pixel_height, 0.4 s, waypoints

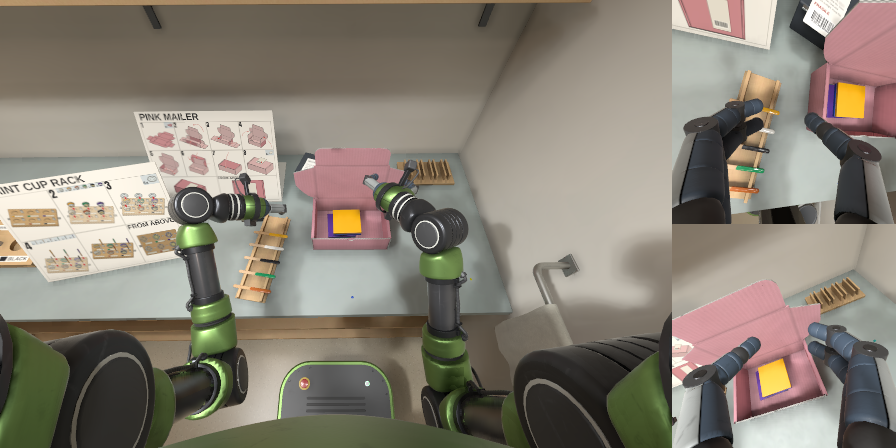R 131 531 455, 7 53 84, 96 20 -20, 52, tips 0 -35 145, 12 34 146, -12 34 146. L -182 634 431, 18 86 47, 98 -21 1, 45, tips 0 32 145, 12 -31 146, -12 -30 146. Base. Head 0 58. Camera 800, 0 85 53, 100 0 0

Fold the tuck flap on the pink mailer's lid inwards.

R378173273501463437501t500500500i500500500m500501500 L269212166500500500501t500500500i500500500m500500500 B500500500
